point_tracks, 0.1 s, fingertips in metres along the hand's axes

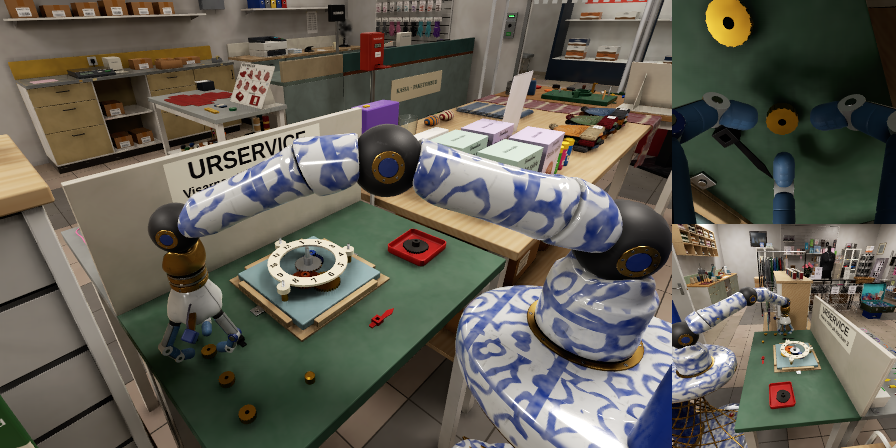R -235 224 686, 2 87 49, -96 -12 24, 44, tips 0 -30 133, 26 15 133, -26 15 132. Base. Camera 549, -2 -87 -49
0: (192.6, 294.5, 0.627)
1: (221.7, 349.0, 0.678)
2: (190.8, 342.2, 0.694)
3 thumb: (0.000, -0.030, 0.133)
4 index: (0.026, 0.015, 0.133)
5 middle: (-0.026, 0.015, 0.132)
base: (0.000, 0.000, 0.000)

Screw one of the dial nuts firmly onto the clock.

0: (194.9, 298.5, 0.633)
1: (221.4, 351.7, 0.686)
2: (194.9, 345.8, 0.699)
3 thumb: (0.000, -0.024, 0.133)
4 index: (0.022, 0.012, 0.133)
5 middle: (-0.022, 0.013, 0.132)
